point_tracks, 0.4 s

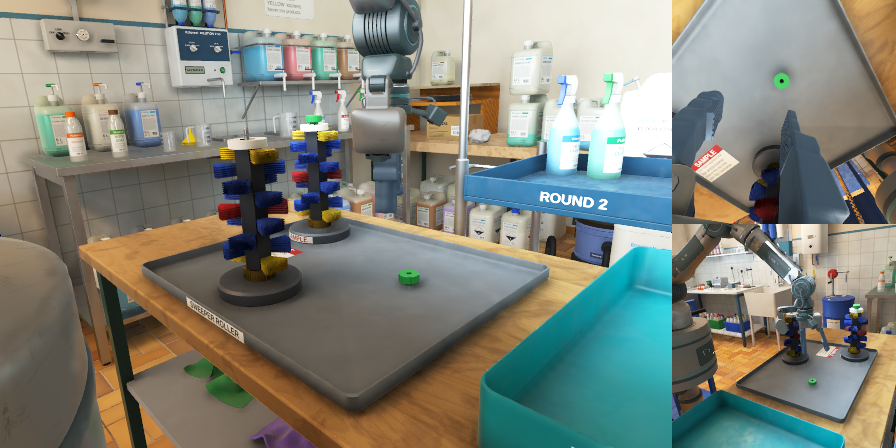R 77 -30 685, 3 96 27, -23 27 -94, 70. Camera 303, -4 -96 -28
0: (385.9, 122.8, 0.652)
1: (388.9, 197.0, 0.727)
2: (381.6, 210.7, 0.643)

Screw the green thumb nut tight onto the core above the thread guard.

0: (407.4, 150.5, 0.663)
1: (405.1, 220.0, 0.741)
2: (409.8, 237.4, 0.654)
